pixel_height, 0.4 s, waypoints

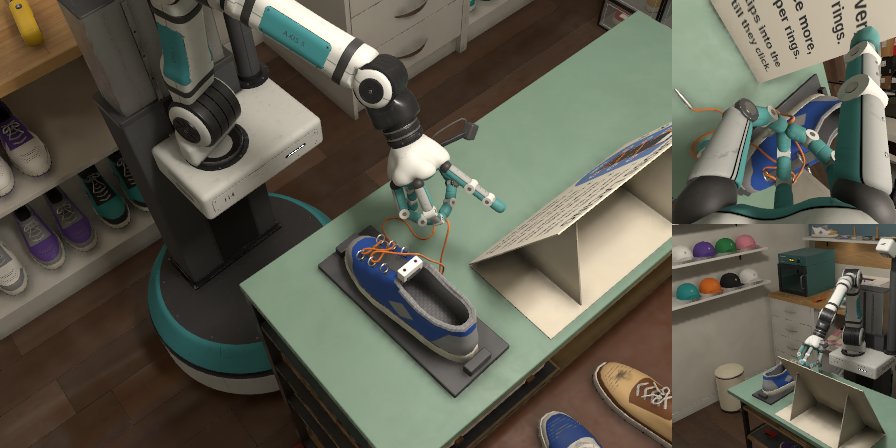R 94 986 702, 36 79 -49, -68 -14 -72, 3, tips 0 -8 134, 101 -33 139, 6 7 134, -7 8 134, -102 -33 138. Base. Camera 1114, -7 81 58, 100 8 0

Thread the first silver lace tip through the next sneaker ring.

R425234155492528484497t500504497i500500500m497497497r504495496l500500500 B500500500
